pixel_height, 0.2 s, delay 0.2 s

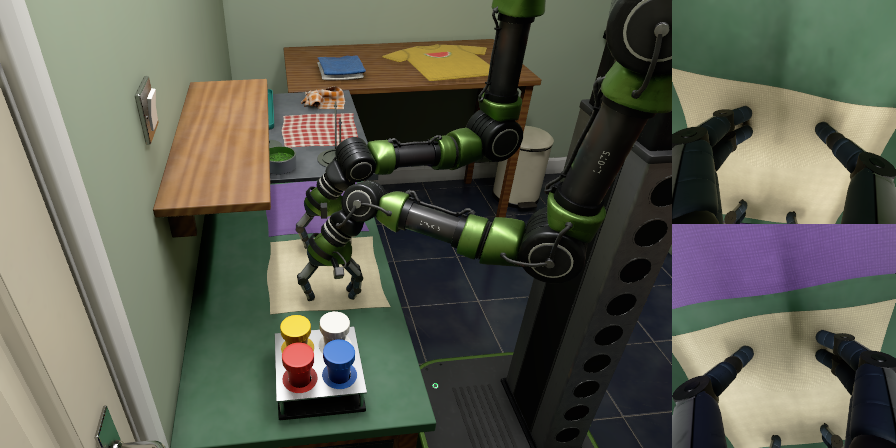R -29 783 1026, 1 100 0, 100 -1 1, 68, tips 0 -43 145, 12 43 146, -12 43 147. L -15 784 852, 1 100 0, -99 1 -16, 69, tips 0 44 145, 12 -43 146, -12 -42 146. Base. Camera 800, 0 58 82, 100 1 0

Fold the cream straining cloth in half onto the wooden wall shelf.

R325243013500500499481t500502500i500491500m500494500 L330292013500500500480t500494500i500506500m500506500 B500500500
